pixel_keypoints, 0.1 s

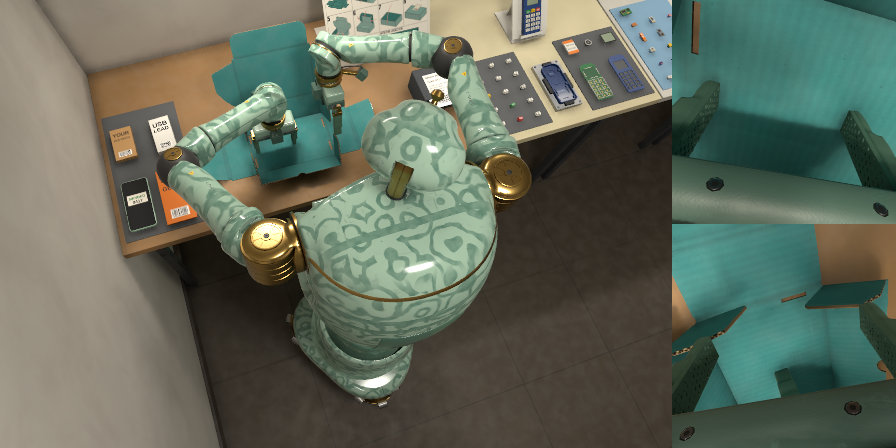R -14 -298 1336, 3 55 84, 30 80 -53, 110. L -172 -229 1399, -5 35 94, 95 -27 15, 95. Base. Camera 2046, 4 -36 -93

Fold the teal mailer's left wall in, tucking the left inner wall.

R493293503489323503503370500 L436349509459375509419391507 B500500500
